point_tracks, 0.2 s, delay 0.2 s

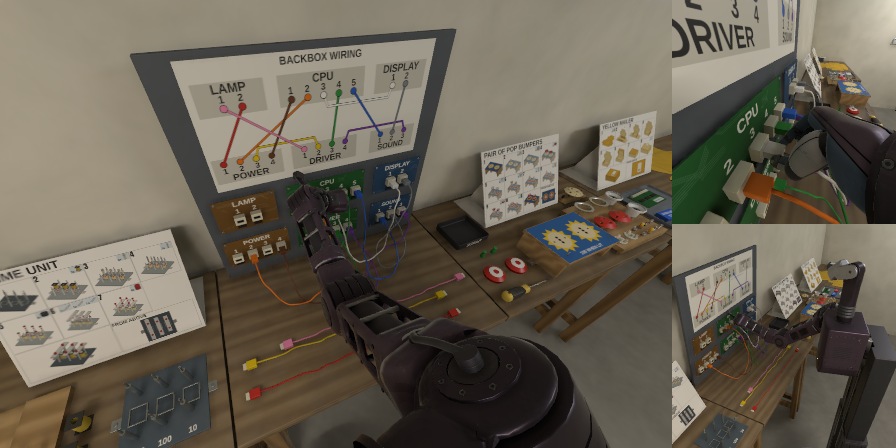R -14 -66 819, -17 13 98, 94 -26 20, 5, tips 13 29 103, 13 54 105, 5 37 53, -9 36 47, -18 35 43. Base. Head -40 43. Camera 1628, 0 -73 -68
0: (337.6, 191.4, 0.702)
1: (326.5, 202.2, 0.817)
2: (334.2, 200.2, 0.822)
3: (0.013, 0.029, 0.103)
4: (0.013, 0.054, 0.105)
5: (0.005, 0.037, 0.053)
6: (-0.009, 0.036, 0.047)
7: (-0.018, 0.035, 0.043)
base: (0.000, 0.000, 0.000)
head: (-0.697, 0.752)

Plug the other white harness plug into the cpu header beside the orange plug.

0: (336.1, 189.7, 0.705)
1: (326.2, 201.1, 0.820)
2: (332.5, 199.5, 0.824)
3: (0.021, 0.060, 0.086)
4: (0.022, 0.015, 0.081)
head: (-0.696, 0.752)
